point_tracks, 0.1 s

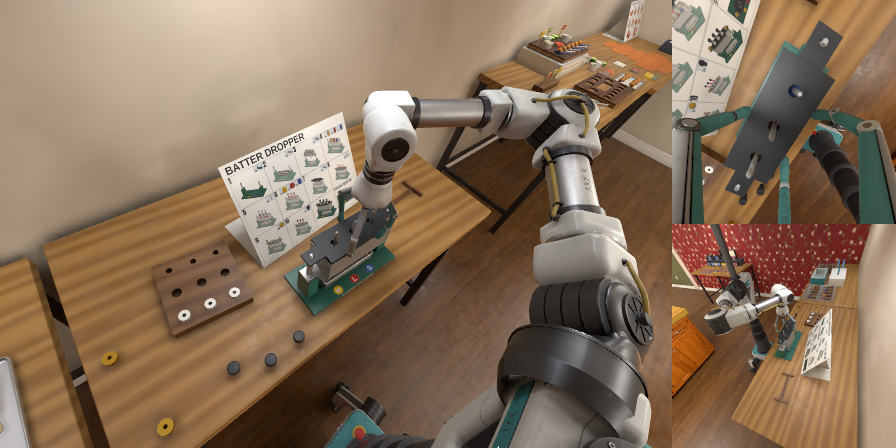R 53 30 742, -13 61 78, 63 66 -41, 98, tips 0 -62 199, 45 27 200, -45 27 200. Base. Camera 1627, 13 -62 -78
0: (367.1, 202.6, 0.649)
1: (341.0, 219.4, 0.766)
2: (373.0, 251.9, 0.718)
3: (0.000, -0.062, 0.199)
4: (0.045, 0.027, 0.200)
5: (-0.045, 0.027, 0.200)
base: (0.000, 0.000, 0.000)

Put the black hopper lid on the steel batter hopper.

0: (367.0, 202.4, 0.648)
1: (340.7, 219.1, 0.766)
2: (373.1, 252.1, 0.717)
4: (0.046, 0.028, 0.200)
5: (-0.046, 0.027, 0.199)
